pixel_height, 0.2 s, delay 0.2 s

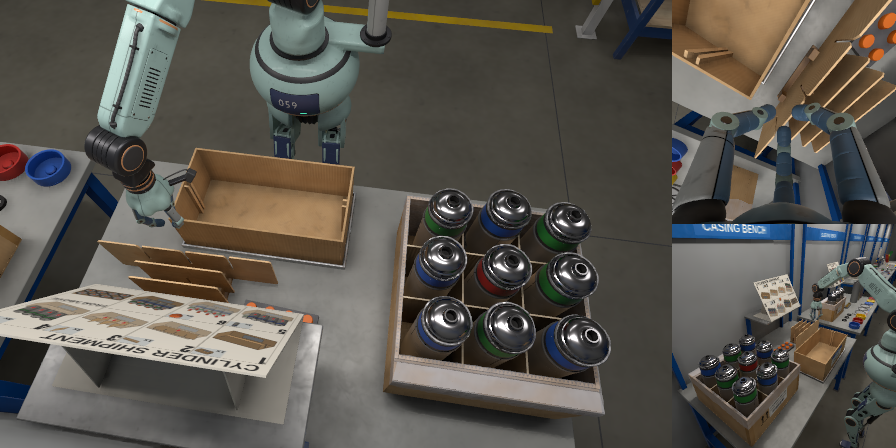R -383 830 459, 0 100 1, -6 1 -100, 22, tips 0 -19 147, 16 10 147, -16 10 147. Base. Camera 1083, 0 88 47, 100 0 0

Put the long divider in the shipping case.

R166243197499508500501t500500500i500500500m500500500 B500500500
